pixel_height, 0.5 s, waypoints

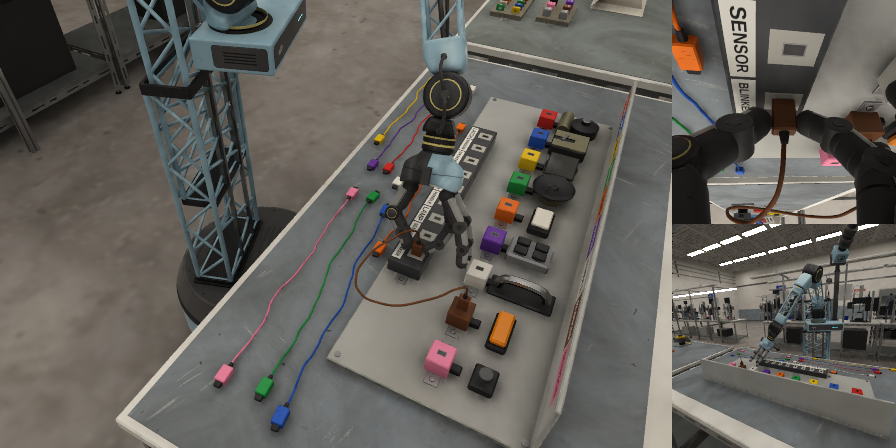R 159 699 679, -15 86 -49, 91 -7 -40, 18, tips 0 -22 173, 30 89 178, 0 19 176, -30 89 178. Base. Camera 773, 0 69 72, 100 0 0

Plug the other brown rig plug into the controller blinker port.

R417242072500500500518t500489502i500488501m500507501r500487501 B500500500
